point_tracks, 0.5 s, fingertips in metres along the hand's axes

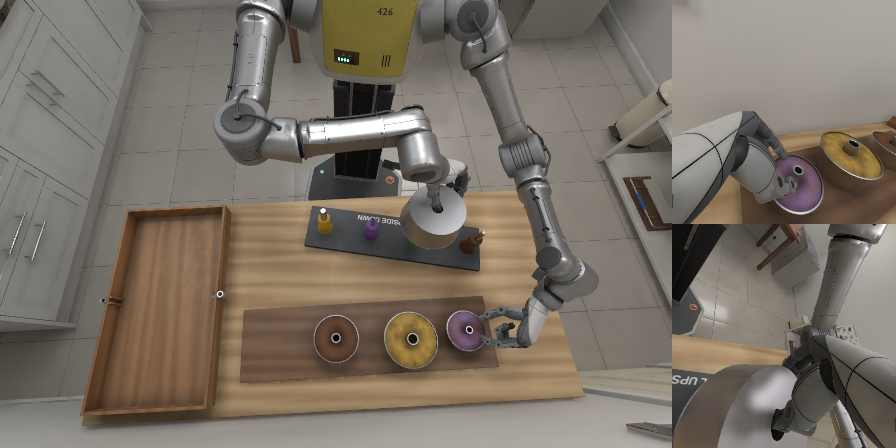R 275 -64 785, 27 67 70, 66 -65 37, 51, tips 13 17 134, 25 86 136, 7 83 136, -11 78 131. L 373 264 783, -69 25 67, 4 -92 39, 15, tips 15 -28 134, 17 -73 136, 7 -47 80, -11 -44 71. Base. Camera 937, -1 -38 -92
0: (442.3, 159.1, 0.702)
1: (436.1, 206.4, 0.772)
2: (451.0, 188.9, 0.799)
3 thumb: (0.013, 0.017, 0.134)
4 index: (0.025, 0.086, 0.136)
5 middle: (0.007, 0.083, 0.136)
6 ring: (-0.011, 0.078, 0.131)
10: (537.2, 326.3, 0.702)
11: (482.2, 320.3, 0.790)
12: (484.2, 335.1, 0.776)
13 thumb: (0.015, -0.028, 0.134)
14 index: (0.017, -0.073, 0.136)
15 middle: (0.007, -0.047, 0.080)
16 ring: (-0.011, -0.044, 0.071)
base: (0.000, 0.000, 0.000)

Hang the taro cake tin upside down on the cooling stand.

0: (440.6, 161.8, 0.713)
1: (435.9, 206.4, 0.786)
2: (447.5, 192.8, 0.807)
3 thumb: (0.013, 0.052, 0.125)
4 index: (0.023, 0.064, 0.131)
5 middle: (0.007, 0.070, 0.132)
6 ring: (-0.011, 0.075, 0.130)
10: (530.6, 327.6, 0.709)
11: (476.8, 321.2, 0.797)
12: (478.6, 335.8, 0.784)
13 thumb: (0.015, -0.028, 0.135)
15 middle: (0.006, -0.047, 0.080)
16 ring: (-0.011, -0.044, 0.072)
